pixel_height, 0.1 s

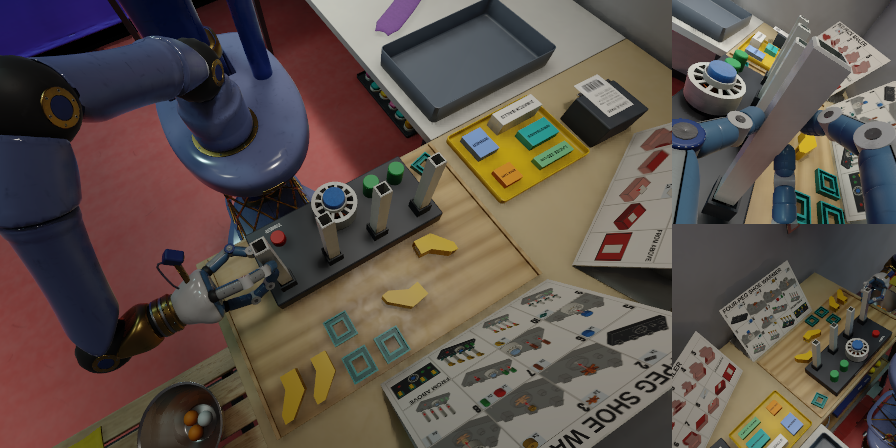R -146 523 153, 85 15 50, 51 0 -86, 27, tips 0 -25 146, 17 10 145, -17 10 145. Base. Camera 726, -6 92 40, 100 6 0

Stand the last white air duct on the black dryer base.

R267266198500500500485t500511496i497495498m504494498 B500500500
